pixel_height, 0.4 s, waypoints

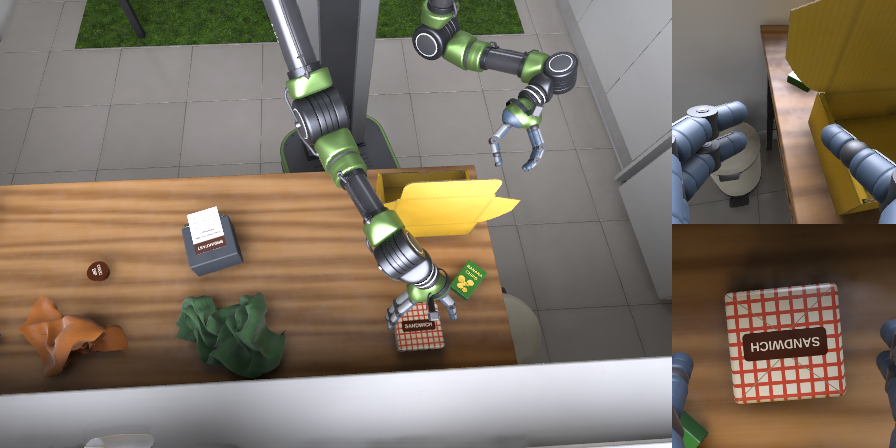R 204 960 189, 3 92 -39, -100 0 -8, 126, tips 0 -75 146, 12 74 147, -12 74 147. L 442 873 550, -14 47 -87, -99 0 16, 52, tips 0 35 145, 12 -34 147, -12 -34 147. Base. Camera 1040, 1 92 40, 100 -1 0

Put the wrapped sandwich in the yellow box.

R418324038500500500500t500504501i500497501m500497500 L513161167500500500501t500500500i500500500m500500500 B500500500
